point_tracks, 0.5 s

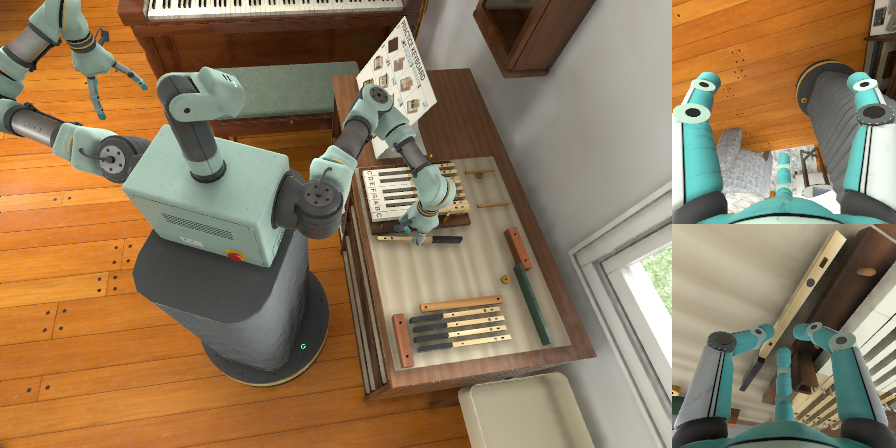R 243 28 1162, -5 47 88, -1 -88 47, 27, tips 0 -21 147, 18 11 147, -19 10 146. L -621 -364 1047, -5 47 88, 91 -35 24, 142, tips 0 82 147, 71 -41 147, -71 -41 147. Base. Camera 1082, 5 -47 -88
0: (423.5, 212.7, 1.056)
1: (414.4, 238.8, 1.151)
2: (412.7, 225.4, 1.173)
3: (0.000, -0.021, 0.147)
4: (0.018, 0.011, 0.147)
5: (-0.019, 0.010, 0.146)
10: (89.4, 55.2, 0.942)
11: (142.0, 85.0, 1.066)
12: (81.1, 100.3, 1.028)
13: (0.000, 0.082, 0.147)
14: (0.071, -0.041, 0.147)
15: (-0.071, -0.041, 0.147)
base: (0.000, 0.000, 0.000)

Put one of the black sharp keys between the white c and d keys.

0: (420.6, 218.2, 1.085)
1: (412.0, 243.2, 1.179)
2: (410.4, 229.9, 1.202)
3: (0.000, -0.022, 0.147)
5: (-0.019, 0.011, 0.147)
10: (89.5, 55.1, 0.942)
11: (142.1, 84.9, 1.066)
12: (81.1, 100.2, 1.028)
